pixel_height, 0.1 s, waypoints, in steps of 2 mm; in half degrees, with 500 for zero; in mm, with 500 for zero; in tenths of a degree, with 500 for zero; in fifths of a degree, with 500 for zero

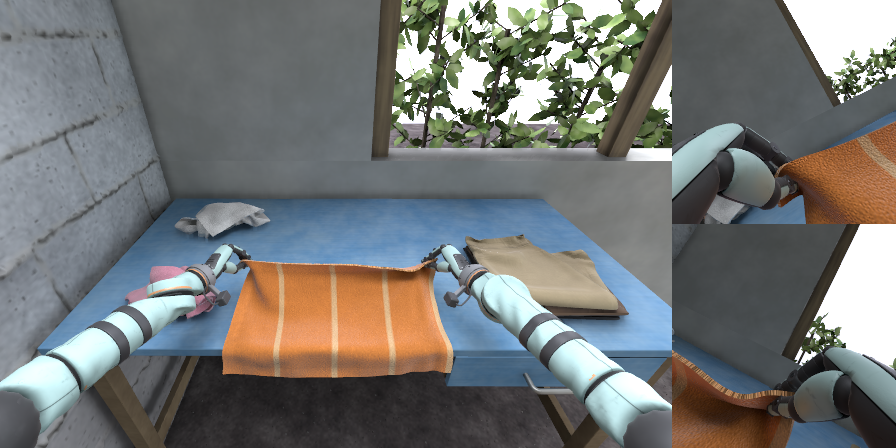R 218 483 601, -44 69 58, 0 -64 77, 0, tips 13 39 105, 19 44 106, 3 41 105. L -214 484 604, 44 69 57, 0 64 -77, 0, tips 11 -38 103, 19 -45 105, 3 -43 104. Base. Head 0 24. Camera 1387, 0 53 85, 100 0 0

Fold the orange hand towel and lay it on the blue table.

R426262451501499501500t506540471i494469480m502485491 L246262450501500500500t508465475i496526484m502511494 B500500500 E501500
